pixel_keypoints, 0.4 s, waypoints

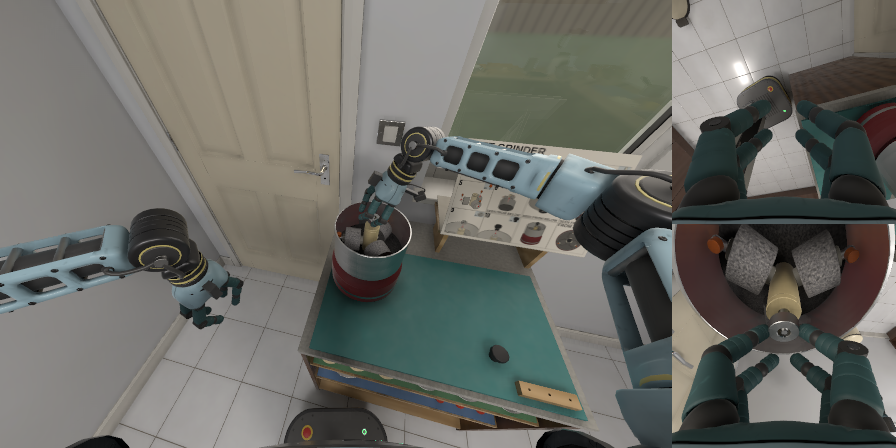R 87 -25 599, -40 61 69, -8 72 -68, 27, tips 18 -21 131, 19 22 131, -19 15 130, -19 -13 129. L -244 172 475, 0 68 73, 50 -64 59, 26, tips 18 21 131, 19 -21 131, -19 -21 131, -19 21 131. Base. Camera 1544, 0 -68 -73

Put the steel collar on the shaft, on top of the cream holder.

R556443522530485511530497529t500504499i500491498m500500500r500500500 L358576500394604504375635496i500500500m500499500r500501500 B500500500
